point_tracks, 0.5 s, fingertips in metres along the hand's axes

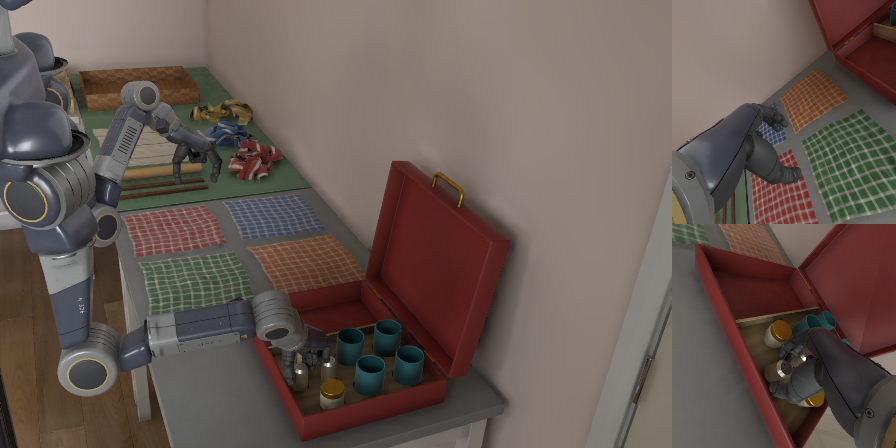R -70 288 1332, -5 88 47, 52 -38 76, 40, tips 15 19 125, 24 74 125, 6 74 125, -10 41 65, -21 39 59. L -337 -112 1643, -5 88 47, -92 14 -37, 69, tips 14 -5 124, 24 -88 126, 7 -89 125, -10 -40 66, -21 -39 60. Base. Camera 952, 5 -88 -47
0: (301.3, 320.3, 1.275)
1: (290.7, 378.5, 1.309)
2: (307.9, 361.8, 1.355)
3 thumb: (0.015, 0.019, 0.125)
4 index: (0.024, 0.074, 0.125)
5 middle: (0.006, 0.074, 0.125)
6 ring: (-0.010, 0.041, 0.065)
7 little: (-0.021, 0.039, 0.059)
10: (193.2, 129.7, 1.587)
11: (176.9, 178.9, 1.626)
12: (213.5, 174.7, 1.659)
13 thumb: (0.014, -0.005, 0.124)
14 index: (0.024, -0.088, 0.126)
15 middle: (0.007, -0.089, 0.125)
16 ring: (-0.010, -0.040, 0.066)
17 little: (-0.021, -0.039, 0.060)
base: (0.000, 0.000, 0.000)

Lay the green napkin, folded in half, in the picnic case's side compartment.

0: (300.1, 293.3, 1.249)
1: (289.5, 353.4, 1.283)
2: (306.8, 337.4, 1.328)
6 ring: (-0.010, 0.040, 0.066)
7 little: (-0.021, 0.039, 0.060)
10: (193.1, 129.7, 1.587)
11: (176.9, 178.9, 1.626)
12: (213.4, 174.6, 1.659)
17 little: (-0.021, -0.039, 0.059)
